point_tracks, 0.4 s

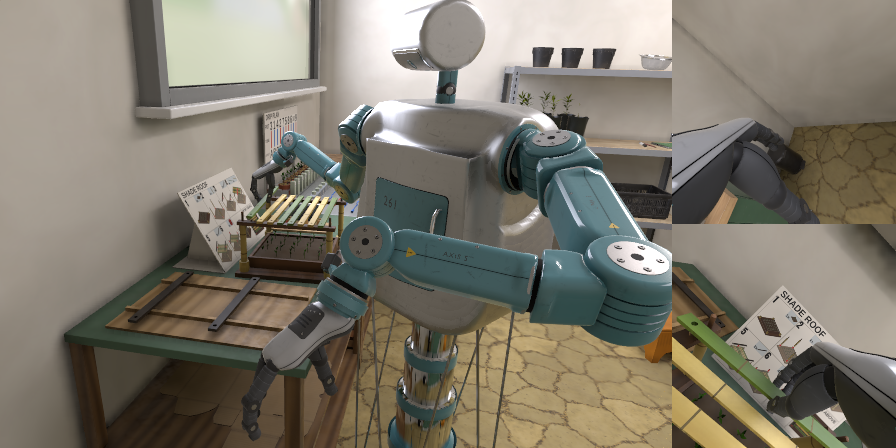R -249 -88 1609, -3 95 32, -99 -7 11, 13, tips 15 32 126, 23 60 127, 4 60 125. L -54 228 590, -3 95 32, 80 -17 57, 96, tips 15 12 123, 21 -106 124, 4 -106 125. Base. Camera 1456, 3 -95 -32
0: (262.0, 163.2, 1.570)
1: (267.5, 197.9, 1.607)
2: (258.1, 197.3, 1.610)
3: (0.015, 0.032, 0.126)
4: (0.023, 0.060, 0.127)
5: (0.004, 0.060, 0.125)
10: (291.9, 319.4, 0.552)
11: (329.2, 386.3, 0.623)
12: (250.5, 422.1, 0.556)
13: (0.015, 0.012, 0.123)
14: (0.021, -0.106, 0.124)
15: (0.004, -0.106, 0.125)
base: (0.000, 0.000, 0.000)

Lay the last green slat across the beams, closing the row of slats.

0: (261.3, 166.0, 1.579)
1: (265.6, 200.6, 1.611)
2: (260.0, 200.4, 1.613)
3: (0.015, 0.044, 0.123)
4: (0.022, 0.054, 0.125)
5: (0.004, 0.054, 0.123)
10: (291.8, 319.6, 0.551)
11: (329.2, 386.4, 0.623)
12: (250.4, 422.3, 0.556)
